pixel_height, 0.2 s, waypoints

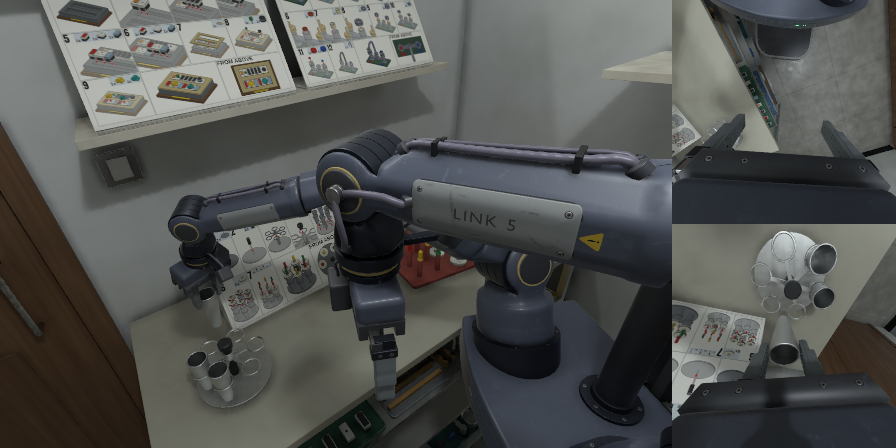R -332 516 593, -20 97 16, -61 1 -80, 42. L 15 351 296, 0 100 0, 11 0 -99, 110. Base. Camera 727, -4 51 86, 100 9 0

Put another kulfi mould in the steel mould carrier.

R191302213499501501490 L373343376 B500500501
